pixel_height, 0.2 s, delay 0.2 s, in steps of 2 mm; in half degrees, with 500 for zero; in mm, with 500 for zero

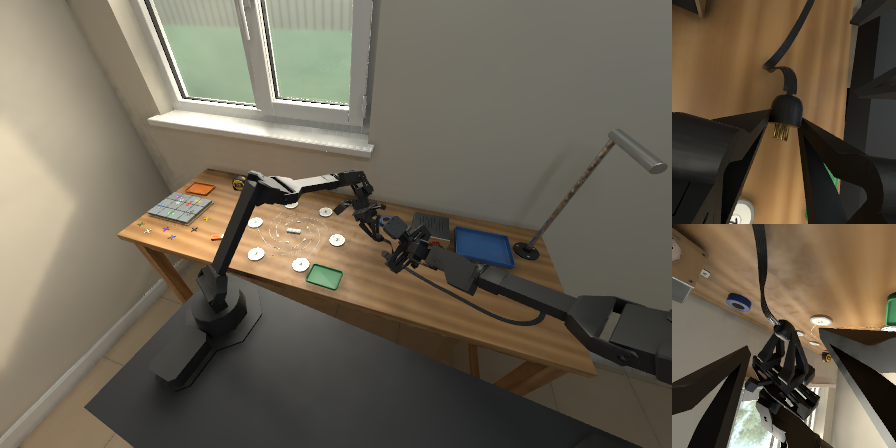R 172 564 520, -30 59 75, -69 41 -59, 66. L 132 599 592, 31 81 -49, -41 -35 -84, 26. Camera 1512, 0 68 73, 100 0 0

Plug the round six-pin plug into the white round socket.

R384240470521472456500 L374235456500501500496
